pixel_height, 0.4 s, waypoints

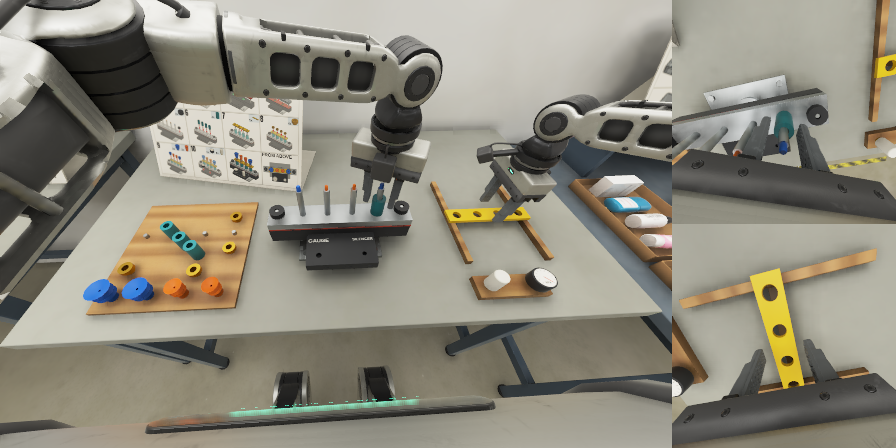R 365 387 352, 0 100 0, -5 0 100, 54. L 83 308 303, 0 100 0, 92 0 -38, 37. Base. Head -3 52. Camera 425, 0 79 61, 100 0 0

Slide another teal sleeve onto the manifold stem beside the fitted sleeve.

R492206038 L374171180500498500500 B500500500 E500500
